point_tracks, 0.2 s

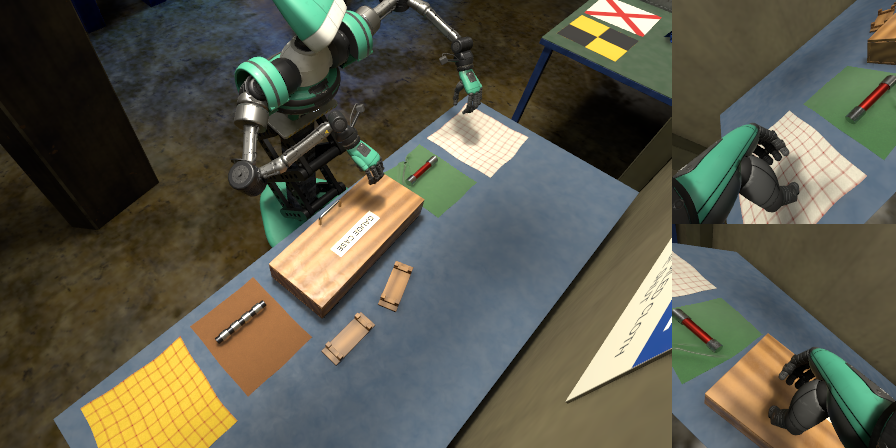R 109 -172 1427, 5 50 87, 84 45 -30, 40, tips 15 19 124, 21 74 125, 4 74 125, -13 75 122, -28 77 109. L 483 -454 1673, -11 62 78, -55 -69 47, 40, tips 15 -19 124, 21 -74 125, 4 -74 125, -13 -75 122, -27 -76 109. Base. Camera 2069, 2 -57 -82
0: (368.8, 147.4, 1.323)
1: (360.3, 167.2, 1.436)
2: (375.9, 174.7, 1.418)
3: (0.015, 0.019, 0.124)
4: (0.021, 0.074, 0.125)
5: (0.004, 0.074, 0.125)
6: (-0.013, 0.075, 0.122)
7: (-0.028, 0.077, 0.109)
10: (470.8, 78.5, 1.579)
11: (454.5, 101.3, 1.687)
12: (465.1, 110.1, 1.659)
13: (0.015, -0.019, 0.124)
14: (0.021, -0.074, 0.125)
15: (0.004, -0.074, 0.125)
16: (-0.013, -0.075, 0.122)
17: (-0.027, -0.076, 0.109)
base: (0.000, 0.000, 0.000)

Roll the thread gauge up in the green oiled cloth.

0: (368.8, 147.3, 1.323)
1: (360.2, 167.2, 1.436)
2: (375.8, 174.7, 1.417)
3: (0.015, 0.020, 0.124)
4: (0.021, 0.075, 0.125)
7: (-0.027, 0.076, 0.109)
10: (470.8, 78.4, 1.579)
11: (454.5, 101.2, 1.687)
12: (465.2, 110.1, 1.659)
16: (-0.012, -0.074, 0.121)
base: (-0.002, 0.048, 0.000)
